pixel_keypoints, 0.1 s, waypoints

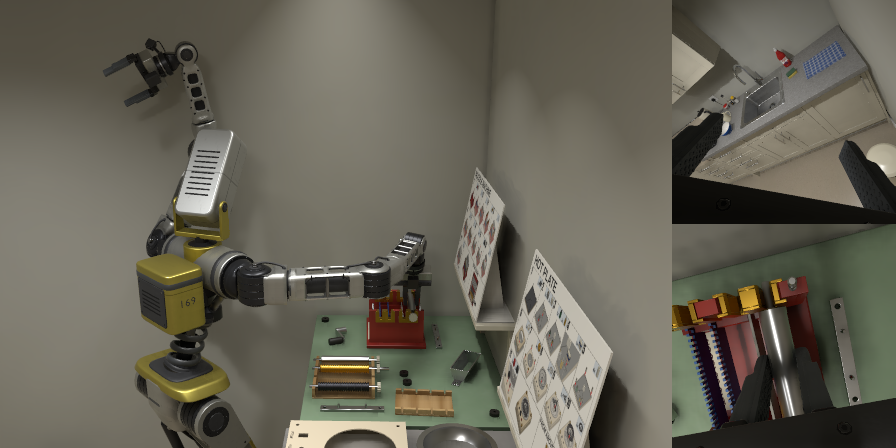R 230 235 2112, 1 85 52, 100 1 -4, 23. L -600 -377 1905, -88 47 -6, 22 53 82, 110. Base. Camera 1806, -1 -96 -29

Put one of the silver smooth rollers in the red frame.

R575568501564616501582616501 L322266499294319500272270500 B500500500
